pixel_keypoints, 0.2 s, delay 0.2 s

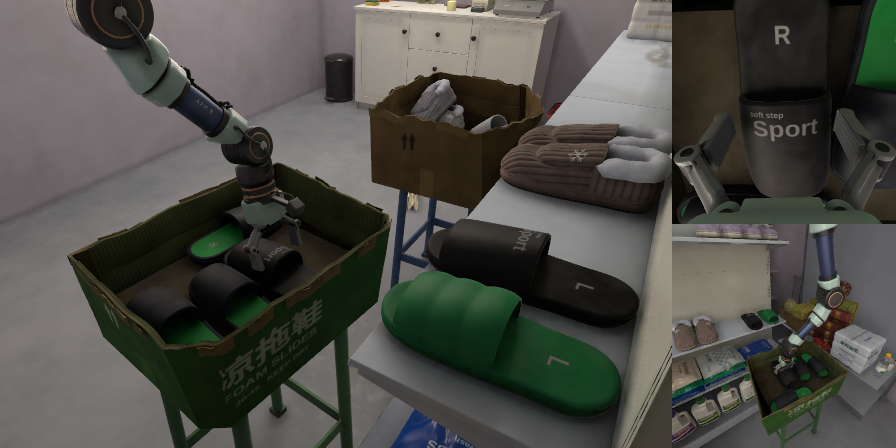R -115 66 969, 20 90 38, -62 42 -66, 96. Base. Camera 1306, -2 -85 -52

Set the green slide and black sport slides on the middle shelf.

R428476509462537508423577509 B500500500
